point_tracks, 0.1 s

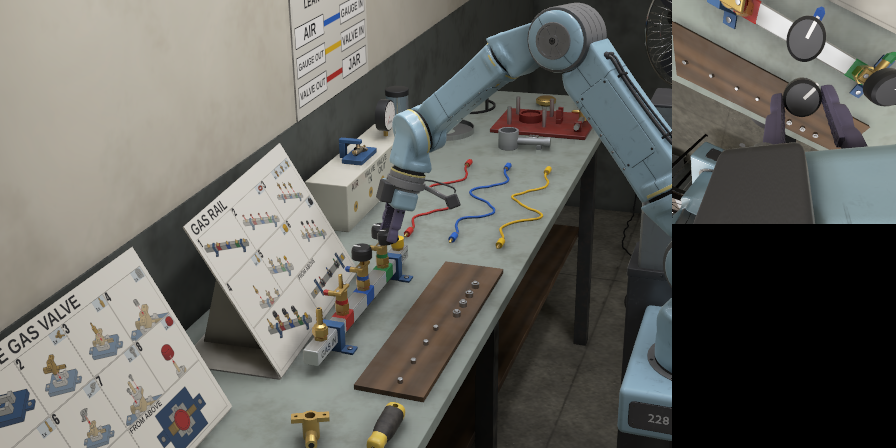R 100 20 1890, -24 95 21, -24 -27 93, 36. Base. Camera 925, -5 -92 -39
0: (407.7, 169.9, 1.865)
1: (395.5, 238.3, 1.864)
2: (386.3, 229.5, 1.916)
base: (0.000, 0.000, 0.000)

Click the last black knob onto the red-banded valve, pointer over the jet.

0: (390.5, 174.2, 1.825)
1: (371.1, 240.5, 1.834)
2: (365.9, 237.1, 1.852)
